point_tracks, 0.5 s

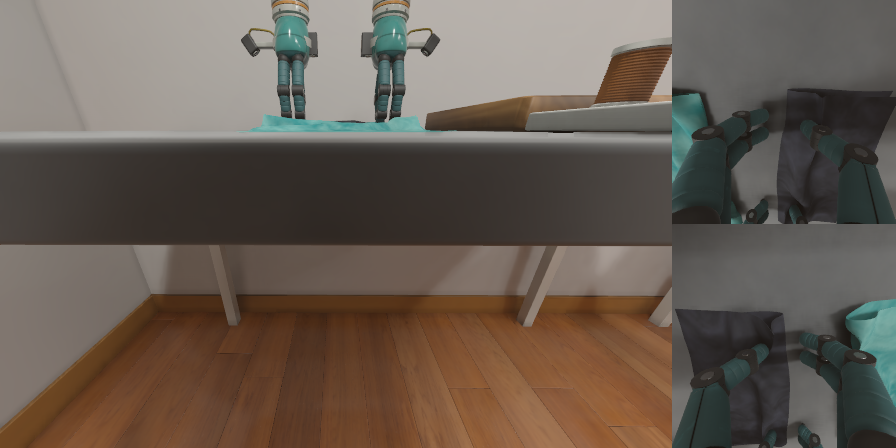R 89 -194 422, 0 93 36, 1 36 -93, 34, tips 0 -26 146, 12 25 147, -12 25 147. L -72 -194 423, 1 93 37, 0 -37 93, 35, tips 0 27 146, 12 -25 146, -12 -25 147. Base. Head 0 23. Camera 3, 0 -92 -39
0: (387.5, 42.0, 0.379)
1: (379.3, 120.9, 0.447)
2: (385.3, 118.9, 0.397)
3: (0.000, -0.026, 0.146)
4: (0.012, 0.025, 0.147)
5: (-0.012, 0.025, 0.147)
10: (291.6, 42.0, 0.379)
11: (298.8, 120.8, 0.448)
12: (294.1, 119.1, 0.397)
13: (0.000, 0.027, 0.146)
14: (0.012, -0.025, 0.146)
15: (-0.012, -0.025, 0.147)
base: (0.000, 0.000, 0.000)
head: (0.002, 0.400)

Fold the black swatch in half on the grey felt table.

0: (387.4, 44.2, 0.381)
1: (379.1, 122.4, 0.452)
2: (385.6, 120.3, 0.396)
3: (0.000, -0.031, 0.147)
10: (291.4, 39.7, 0.382)
11: (298.6, 118.4, 0.452)
12: (293.8, 116.2, 0.400)
13: (0.000, 0.028, 0.146)
